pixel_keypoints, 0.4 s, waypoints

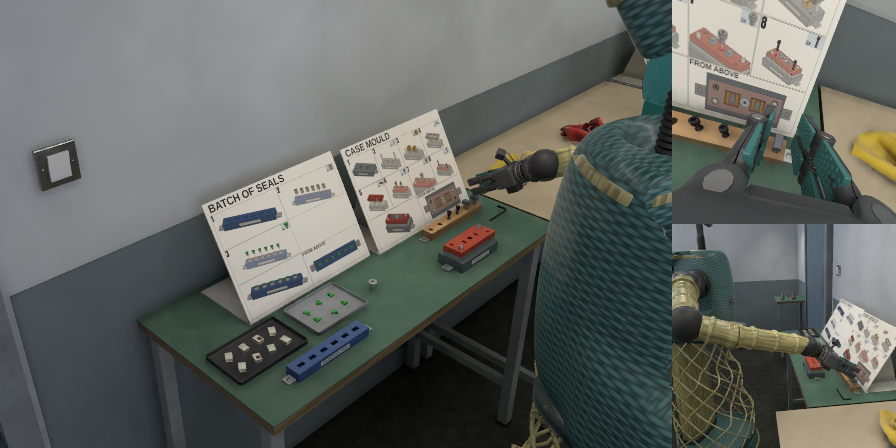R 421 -118 2117, -60 17 78, 70 -36 62, 31. Base. Camera 1058, 0 -86 -50

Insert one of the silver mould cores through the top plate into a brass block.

R669434511633451512640444509 B500500500
